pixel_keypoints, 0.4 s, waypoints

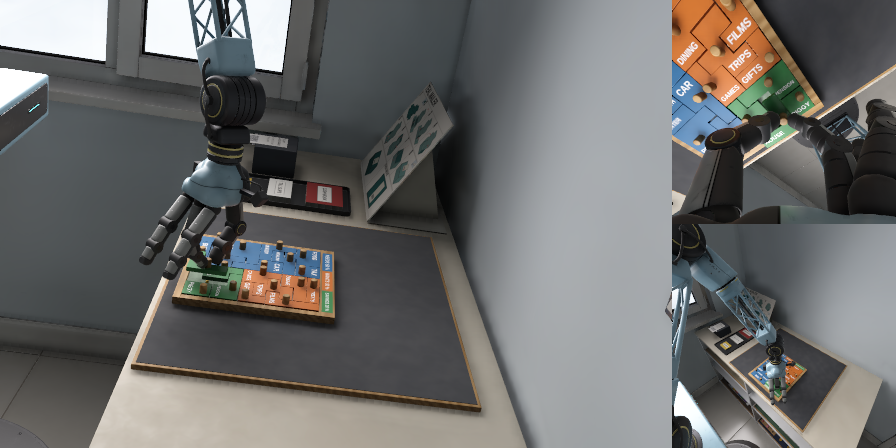R -223 53 1373, -19 92 34, -63 15 -76, 9, tips 0 -17 176, 30 111 168, 0 15 178, -30 112 167. Base. Camera 706, 15 -91 -39

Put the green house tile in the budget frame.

R383452511378544509370548514t500503499i500500500m500495498r500499500 B500500500
